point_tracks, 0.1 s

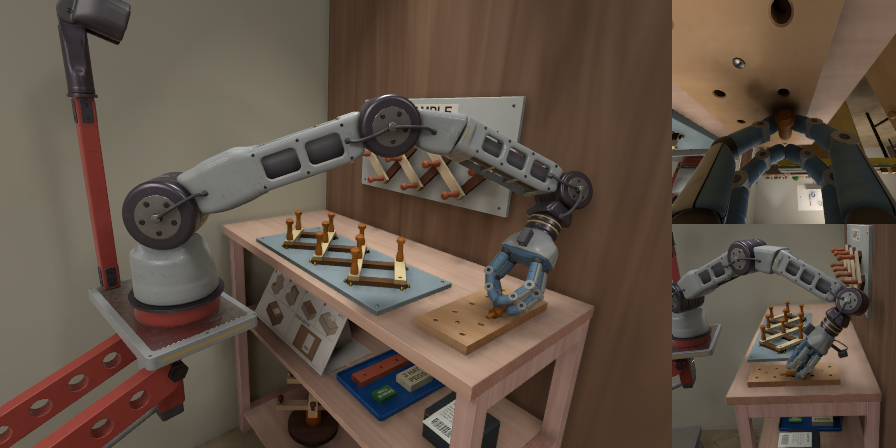R 309 143 710, -55 82 -17, 60 24 -76, 7, tips 18 -10 146, 18 13 146, -18 7 144, -18 -5 144. Base. Camera 371, 2 -96 -28
0: (530.7, 246.6, 0.731)
1: (494.4, 297.4, 0.720)
2: (508.1, 303.2, 0.700)
3: (0.018, -0.010, 0.146)
4: (0.018, 0.013, 0.146)
5: (-0.018, 0.007, 0.144)
6: (-0.018, -0.005, 0.144)
base: (0.000, 0.000, 0.000)

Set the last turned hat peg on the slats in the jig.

0: (530.8, 241.6, 0.728)
1: (496.0, 293.3, 0.716)
2: (506.0, 297.5, 0.701)
3: (0.018, -0.004, 0.144)
4: (0.018, 0.006, 0.143)
5: (-0.018, 0.004, 0.143)
6: (-0.018, -0.001, 0.143)
